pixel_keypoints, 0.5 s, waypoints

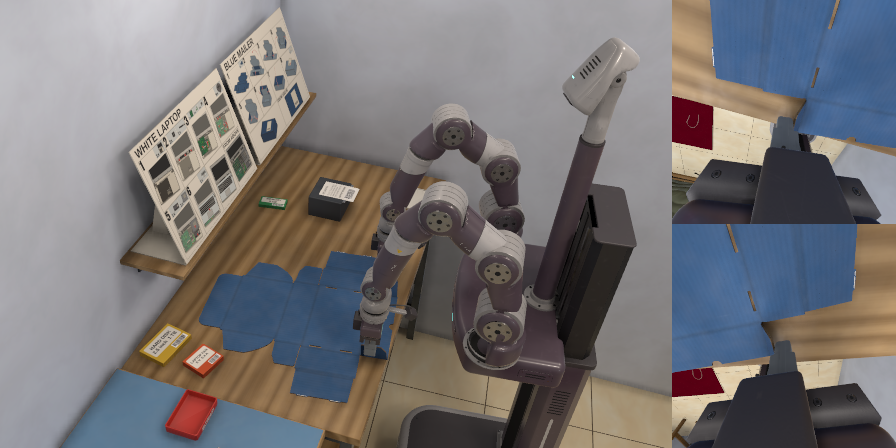R 140 129 1938, -4 78 63, 19 -61 77, 0. L 84 311 1705, -4 78 62, 18 -60 78, 0. Base. Camera 2174, 4 -78 -62

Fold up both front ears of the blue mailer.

R549542486545596484546589484 L538622528536663531534675528 B500500500
